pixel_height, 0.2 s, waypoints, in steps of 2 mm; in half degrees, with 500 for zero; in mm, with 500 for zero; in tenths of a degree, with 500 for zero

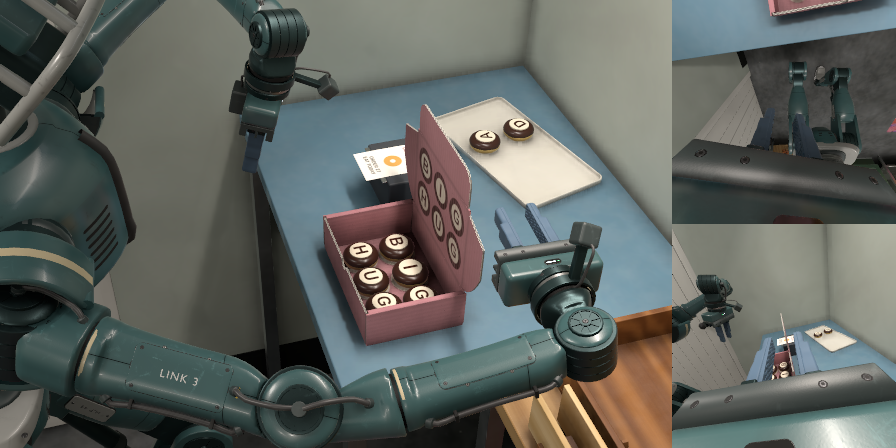R 207 752 896, -20 0 98, 98 -1 20, 28. L -131 841 1147, -23 97 2, -8 0 -100, 27. Base. Camera 1877, -1 65 76, 100 1 0

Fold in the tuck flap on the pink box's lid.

R517217562500500500500 L252155518500500500500 B485495534
